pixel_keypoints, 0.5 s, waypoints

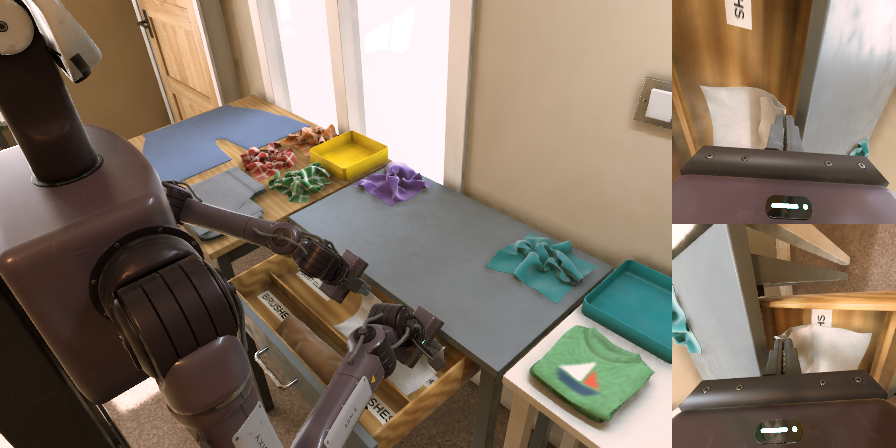R 208 261 1032, 54 40 74, -58 82 -2, 2. L 69 157 1175, 54 40 74, 58 -82 2, 3. Base. Camera 1613, -10 -80 -59

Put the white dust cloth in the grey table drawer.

R567680504590701503581717500 L498587510524612509516626506
